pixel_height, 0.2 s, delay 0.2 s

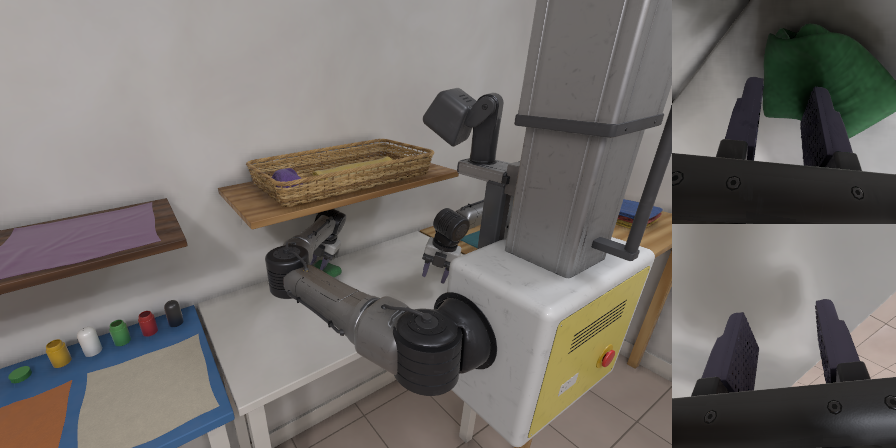R 274 593 918, -16 98 11, 90 19 -40, 46. L -84 614 1047, -30 94 14, 86 33 -39, 32. Base. Camera 664, -2 41 91, 100 4 0

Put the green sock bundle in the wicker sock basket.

R434273071 L321254082499500497539 B500500500
